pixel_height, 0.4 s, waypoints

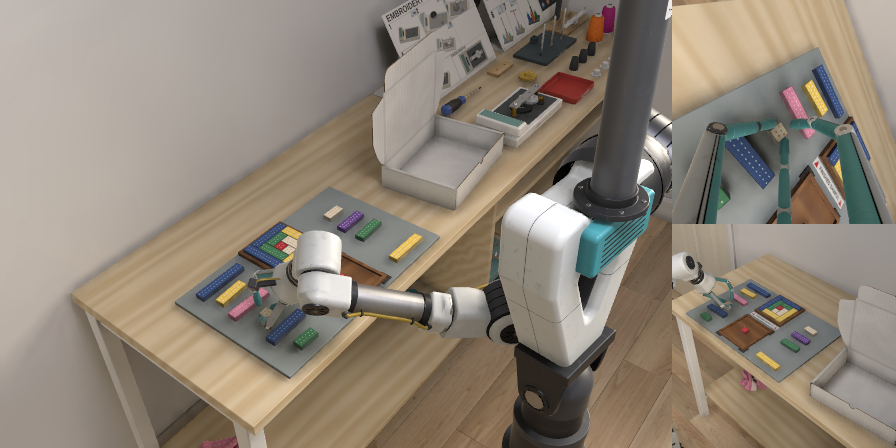R -208 1063 1049, -45 81 38, 25 -29 92, 25, tips 0 -20 199, 14 9 199, -17 10 199. Base. Camera 1094, -4 63 78, 100 6 0

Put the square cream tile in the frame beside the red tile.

R281291063500500500496t500503500i500500501m502498500 B500500500
